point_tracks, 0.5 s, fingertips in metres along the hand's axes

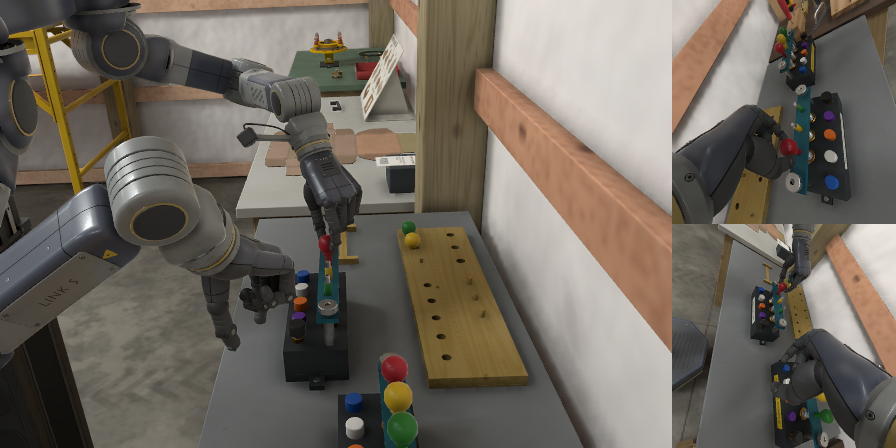R -99 113 668, 4 90 43, 47 -40 79, 21, tips 15 22 124, 15 72 125, 6 43 74, -10 40 66, -21 39 60. L -13 26 976, 5 91 42, -50 -34 80, 12, tips 14 -28 124, 15 -65 125, 7 -44 63, -11 -43 56, -22 -42 51. Base. Camera 598, -4 -90 -43
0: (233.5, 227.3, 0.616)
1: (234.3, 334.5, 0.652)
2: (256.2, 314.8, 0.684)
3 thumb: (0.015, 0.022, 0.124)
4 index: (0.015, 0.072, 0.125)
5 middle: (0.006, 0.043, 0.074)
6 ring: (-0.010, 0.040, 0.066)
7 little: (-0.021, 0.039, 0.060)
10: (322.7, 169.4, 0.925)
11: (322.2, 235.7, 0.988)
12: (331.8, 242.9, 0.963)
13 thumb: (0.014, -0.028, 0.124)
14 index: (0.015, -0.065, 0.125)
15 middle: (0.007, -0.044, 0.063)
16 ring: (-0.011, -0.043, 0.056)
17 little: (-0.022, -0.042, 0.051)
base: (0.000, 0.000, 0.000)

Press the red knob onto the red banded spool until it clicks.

0: (234.1, 227.3, 0.616)
1: (234.8, 334.5, 0.652)
2: (256.7, 314.8, 0.684)
3 thumb: (0.015, 0.022, 0.125)
5 middle: (0.006, 0.044, 0.074)
7 little: (-0.021, 0.039, 0.059)
10: (323.7, 182.8, 0.935)
11: (324.2, 248.7, 0.995)
12: (330.2, 253.4, 0.979)
13 thumb: (0.019, -0.063, 0.108)
14 index: (0.022, -0.031, 0.108)
15 middle: (0.007, -0.045, 0.063)
17 little: (-0.021, -0.041, 0.052)
